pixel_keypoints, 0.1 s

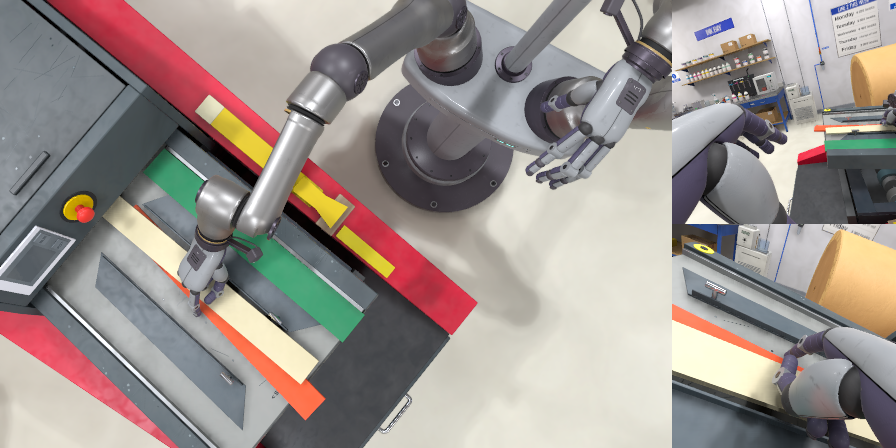R -233 122 1065, 16 32 93, -75 66 -10, 0, tips 36 86 104, 29 124 133, 6 28 84, -11 25 77. L 320 -132 807, -47 26 84, 27 -87 41, 106, tips 17 12 136, 28 -115 137, 6 -116 138, -18 -116 134. Camera 2075, -1 -6 -100

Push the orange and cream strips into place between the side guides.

R365561500392577500384587500t500501500i500500500m500500500r500500500 L777318500
